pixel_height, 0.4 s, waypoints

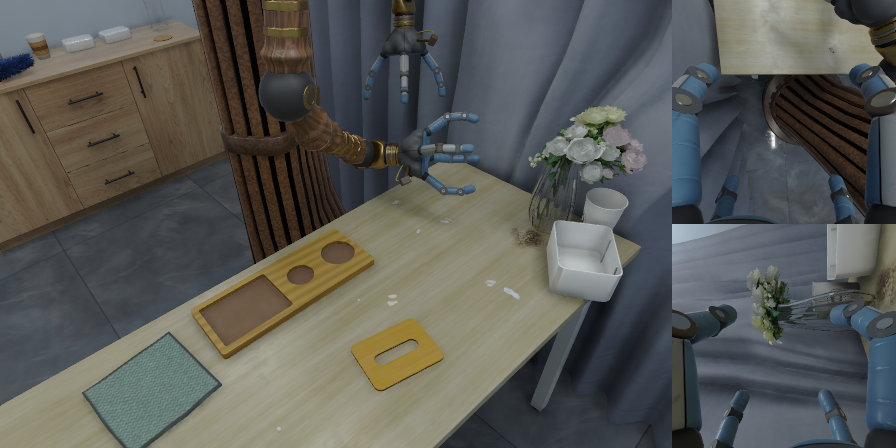R 297 617 1002, 94 -13 -31, 32 61 72, 152, tips 0 -86 179, 85 0 179, 0 85 179, -85 0 179. L 167 583 1313, 0 96 -29, -11 -29 -95, 195, tips 0 110 179, 110 0 179, 0 -110 179, -110 0 179. Base. Camera 806, -4 63 77, 100 6 0

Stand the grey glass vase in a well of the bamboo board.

R507184097502529536501t500500500i500500500m500500500r500500500 L403092223 B500500500
